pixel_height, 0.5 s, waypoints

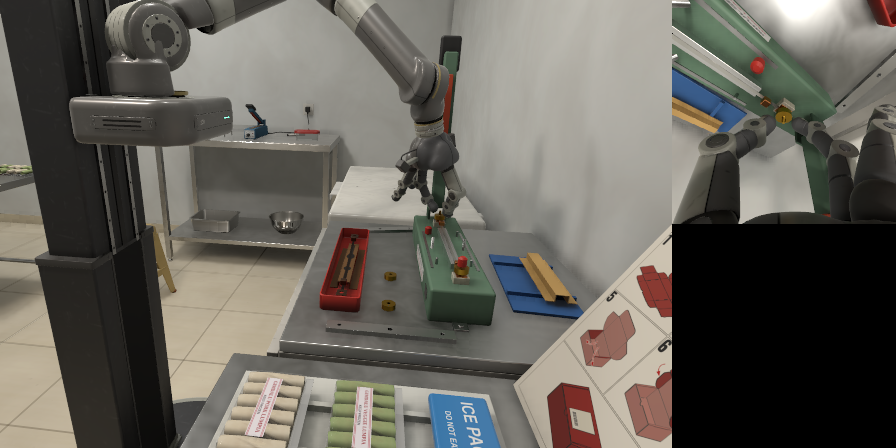R 247 256 925, 26 95 17, -54 0 84, 21, tips 0 -23 176, 30 118 163, 0 21 179, -30 125 157. Base. Camera 366, 1 32 95, 100 -3 0

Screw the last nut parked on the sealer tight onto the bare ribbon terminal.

R440205110499400500480t500509498i500503498m500486496r500495505 B500500500
